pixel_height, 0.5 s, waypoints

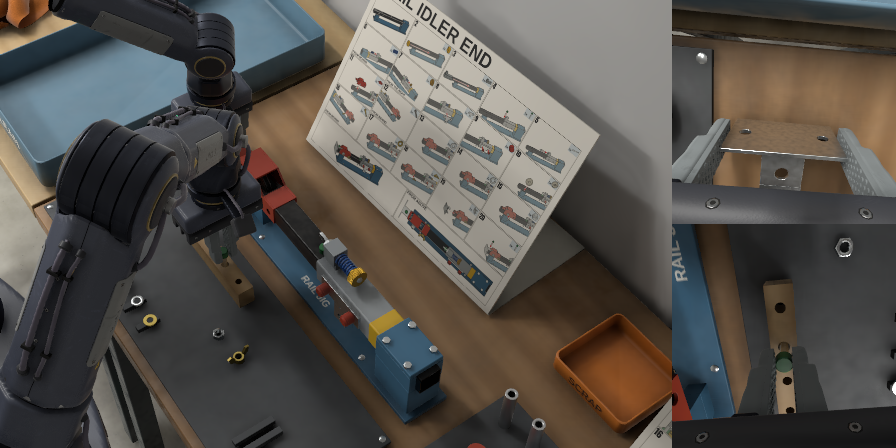R -156 1142 879, 0 100 0, -82 0 -57, 13. L -189 1175 1109, -8 99 12, 82 0 57, 84. Base. Camera 1206, 0 78 63, 100 0 0

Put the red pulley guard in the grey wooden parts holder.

R222249064500500500515 L212145028500500500517 B500500500
